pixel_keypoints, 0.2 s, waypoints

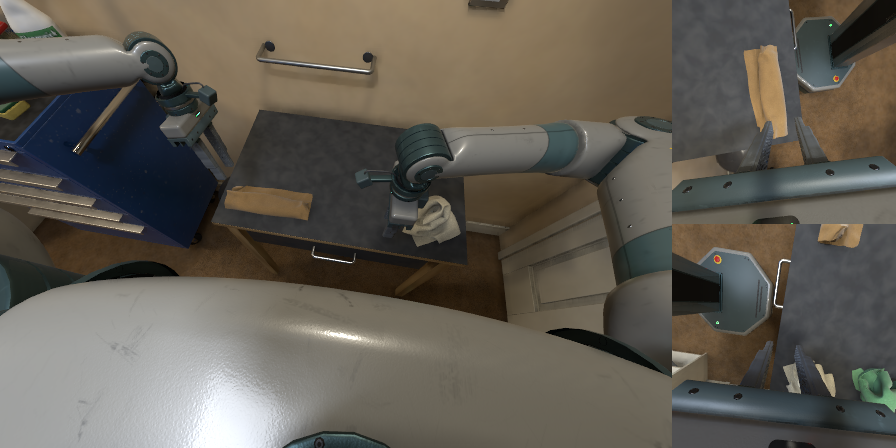R 132 1 614, 0 42 91, 15 -90 41, 39. L -293 -145 649, 14 58 80, -16 81 -56, 39. Base. Camera 1472, 0 -42 -91

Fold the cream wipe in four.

R563459512551513509552481510 L363353512385426510394403510 B502500500
